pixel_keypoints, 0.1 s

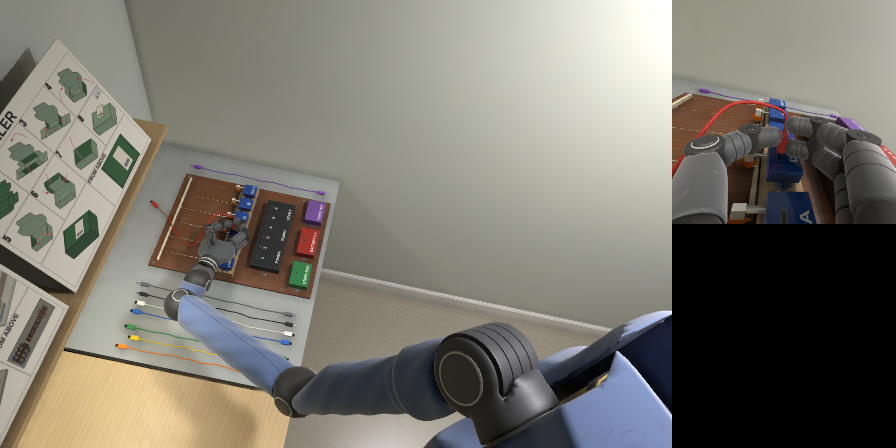R -327 -5 1731, 29 -66 70, 96 19 -22, 2, tips 0 -14 159, 15 11 160, -15 11 160. Base. Camera 1557, 12 -54 -83

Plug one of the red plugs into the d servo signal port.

R383534501397495500401496501t500505497i500495497m500495497 B500500500
